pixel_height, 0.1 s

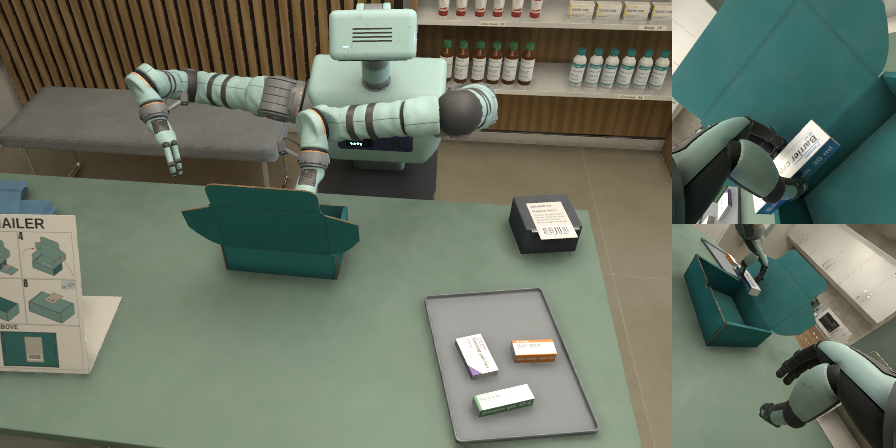R -397 835 1143, 9 97 -24, 35 -25 -90, 35, tips 13 15 104, 18 63 105, 4 63 105. L -99 851 958, -3 98 -21, 15 21 97, 29, tips 13 -17 104, 18 -58 105, 3 -58 105. Base. Camera 967, -3 67 75, 100 4 0

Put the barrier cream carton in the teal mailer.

R175167132500500500501t500500500m500501500 L304234084500500500485t501484496i499509498m500506498 B500500500
